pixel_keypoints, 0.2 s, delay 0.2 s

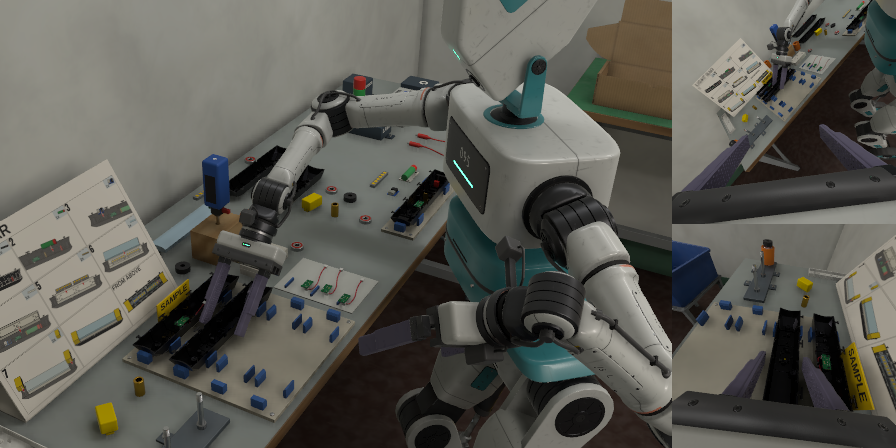R -211 186 1567, -33 93 -17, -89 -25 38, 67. L 99 164 1128, -55 29 79, 83 10 54, 128. Base. Camera 1009, 3 -85 -52

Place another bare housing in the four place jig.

R409549497 L631655500 B500500500
